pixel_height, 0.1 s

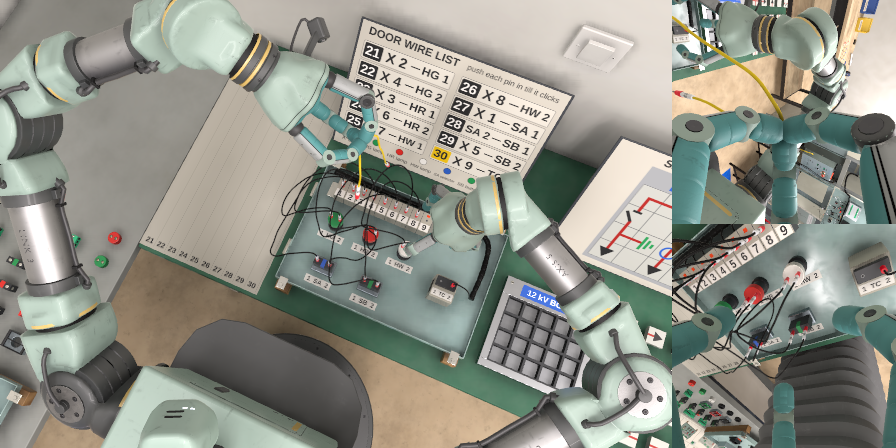R 165 943 249, -24 97 8, 10 11 -99, 78, tips 0 -47 146, 41 23 147, -41 23 147. L 33 631 282, 77 55 -33, 64 -68 35, 0, tips 0 6 134, 6 -4 134, -6 -3 134. Base. Camera 1196, 0 96 27, 100 0 0

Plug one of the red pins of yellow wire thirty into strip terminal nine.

R431228272502500504499t500500500i500500500m500500500 L371145571499500498500t500495496i494504495m507504495 B500500500
